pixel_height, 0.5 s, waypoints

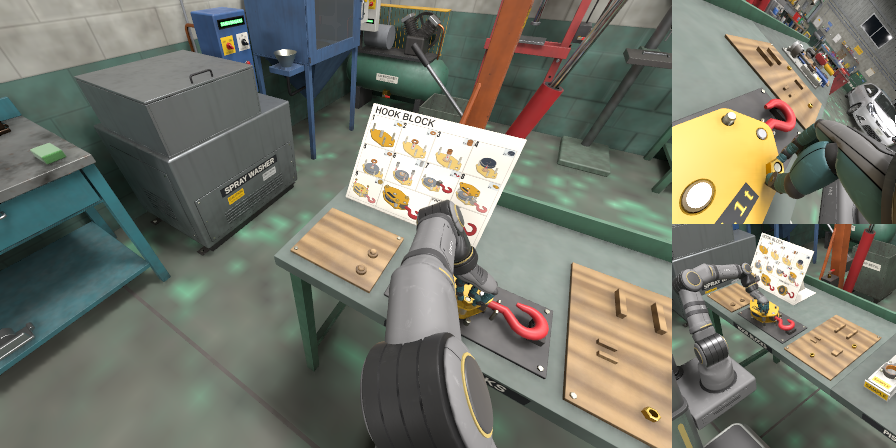R 279 527 318, 0 100 1, 88 0 -48, 7, tips 13 25 104, 13 52 105, 5 37 53. Base. Camera 589, 0 69 72, 100 0 0

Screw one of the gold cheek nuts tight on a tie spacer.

R467298062499602500493t504515495i502485495m500500500 B500500500
